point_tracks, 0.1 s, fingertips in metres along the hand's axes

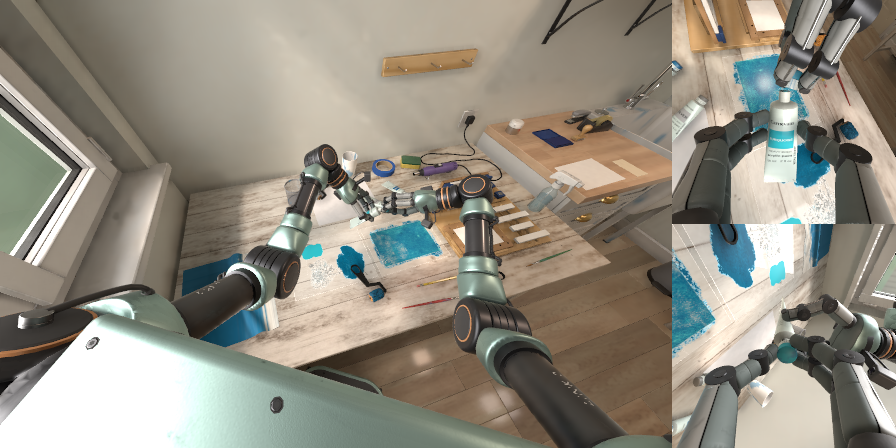R 162 -48 697, -80 13 58, -58 -38 -72, 11, tips 0 -13 145, 12 14 146, -12 15 146. L 109 -35 722, 64 58 50, -9 70 -71, 28, tips 0 21 146, 12 -22 146, -12 -24 146. Base. Head 14 52. Camera 726, 0 -61 -79
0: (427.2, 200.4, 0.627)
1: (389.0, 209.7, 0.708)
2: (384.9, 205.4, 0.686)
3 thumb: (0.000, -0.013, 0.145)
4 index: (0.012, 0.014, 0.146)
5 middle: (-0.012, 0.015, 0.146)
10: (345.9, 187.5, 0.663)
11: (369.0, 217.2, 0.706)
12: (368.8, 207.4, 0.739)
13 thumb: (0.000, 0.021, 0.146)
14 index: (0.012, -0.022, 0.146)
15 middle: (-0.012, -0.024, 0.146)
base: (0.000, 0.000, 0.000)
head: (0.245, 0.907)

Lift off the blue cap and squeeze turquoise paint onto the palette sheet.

0: (425.7, 201.1, 0.630)
1: (387.1, 209.6, 0.707)
2: (384.5, 206.8, 0.692)
3 thumb: (0.000, -0.003, 0.141)
4 index: (0.012, 0.007, 0.144)
5 middle: (-0.012, 0.005, 0.141)
10: (345.9, 187.5, 0.662)
11: (369.0, 215.6, 0.711)
12: (368.8, 208.9, 0.734)
13 thumb: (0.000, 0.009, 0.142)
14 index: (0.012, -0.013, 0.144)
15 middle: (-0.012, -0.015, 0.143)
